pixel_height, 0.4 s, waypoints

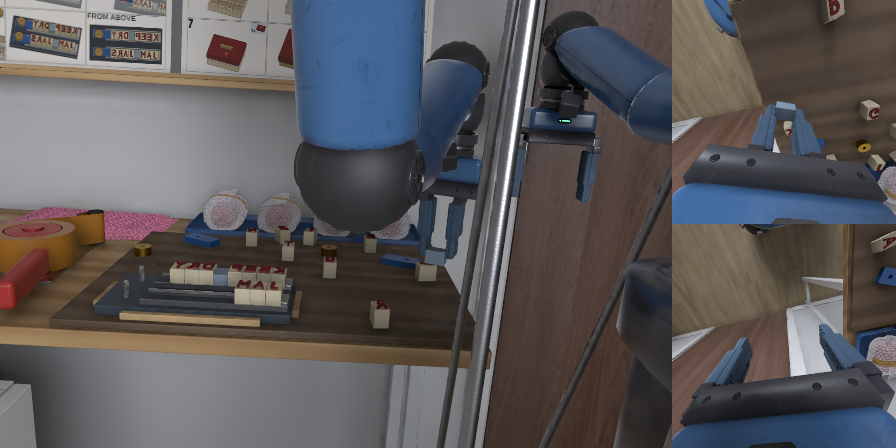R 336 152 853, 0 100 0, -100 0 6, 94. L 148 211 720, 0 100 1, -92 0 40, 25. Base. Camera 288, 1 25 97, 100 -6 0

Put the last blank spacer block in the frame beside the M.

R547189137500500500500 L362246081500424499488 B500500500
